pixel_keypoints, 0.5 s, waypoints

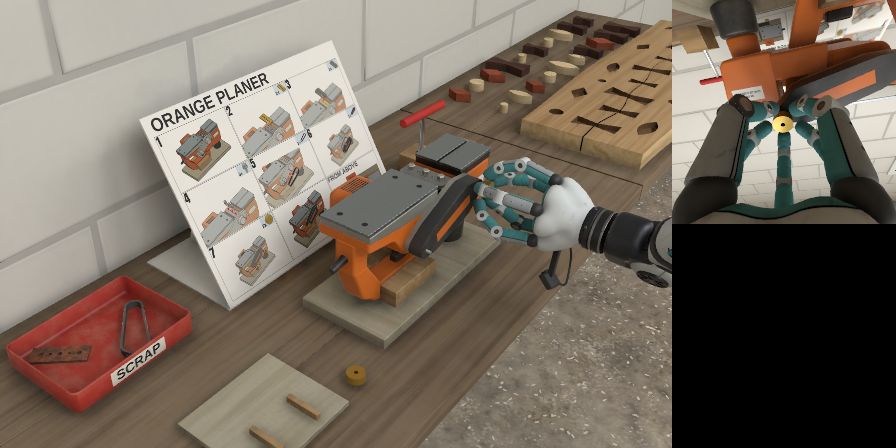R 224 -48 1073, -77 -34 53, -27 -58 -77, 30, tips 0 -23 147, 22 -7 146, 14 19 146, -13 19 147, -23 -7 146. Base. Camera 698, 0 -84 -54

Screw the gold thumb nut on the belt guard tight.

R729491500654462497650436503t500505500i496501500m498497500r503496500l504501500 B500500500
